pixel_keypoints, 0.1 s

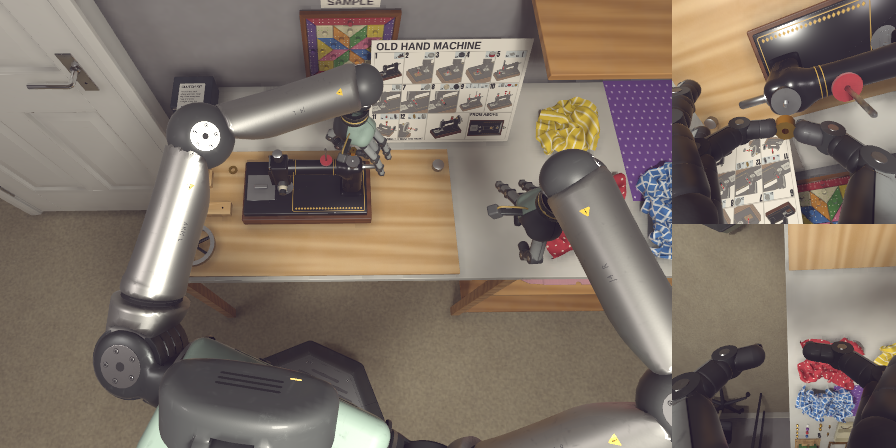R 351 21 863, 1 35 94, -5 -94 35, 30, tips 0 -25 129, 23 102 129, 0 23 131, -23 103 129. L 42 -168 1061, 3 37 93, -93 -34 16, 12, tips 0 17 129, 23 -78 145, 0 -13 130, -23 -78 145. Base. Camera 1199, -1 -34 -94

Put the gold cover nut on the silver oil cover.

R707481499683536498678495500t500500500i500501500m500500500r500500500 L517353508512393507520397509t500496498i500500500m500506497r500500500 B500500500
